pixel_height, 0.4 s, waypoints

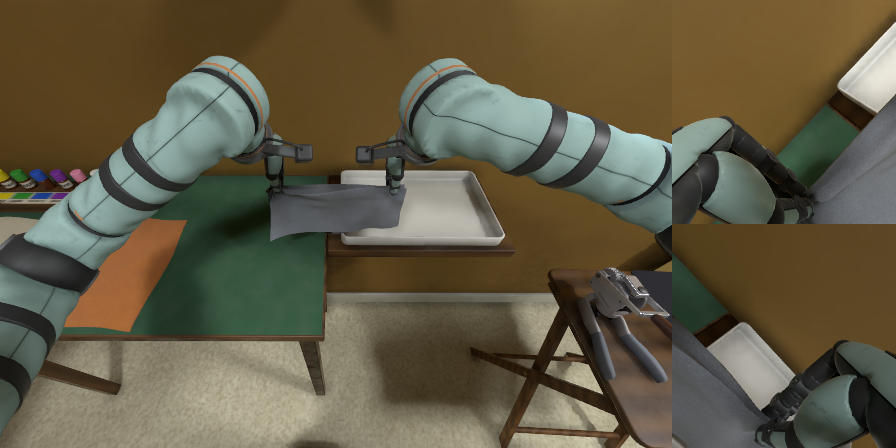R 96 307 354, 0 100 0, 0 0 100, 2, tips 12 27 105, 17 40 105, 7 42 106. L -99 305 354, 0 100 0, 0 0 -100, 0, tips 13 -27 104, 16 -38 104, 5 -38 106. Base. Head 0 34. Camera 469, 0 76 65, 100 0 0

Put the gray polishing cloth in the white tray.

R393182162500500501498t503525490i499488494m497490495 L278181165501499500500t501480493i500511494m499507496 B517411499
